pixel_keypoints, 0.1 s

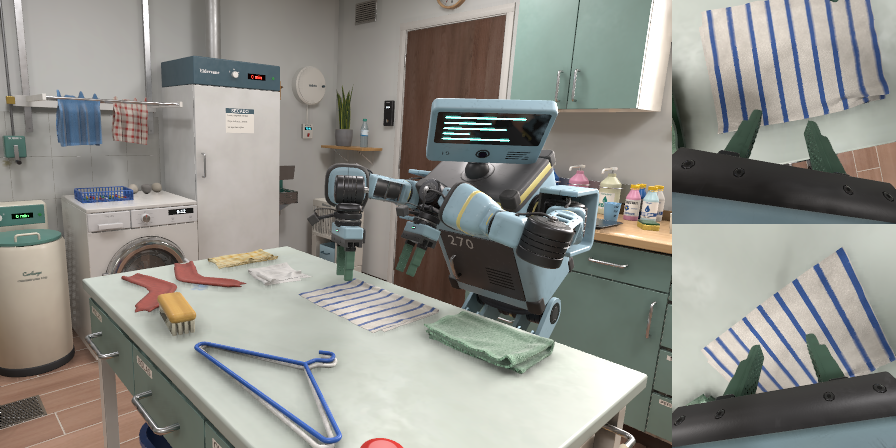R 21 122 1205, -5 99 11, -29 -12 95, 53. L 183 117 1258, -38 92 -3, -29 -9 95, 53. Base. Camera 1300, 3 -98 -20

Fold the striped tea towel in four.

R512509488515586491503576488 L579507511555565506570574509
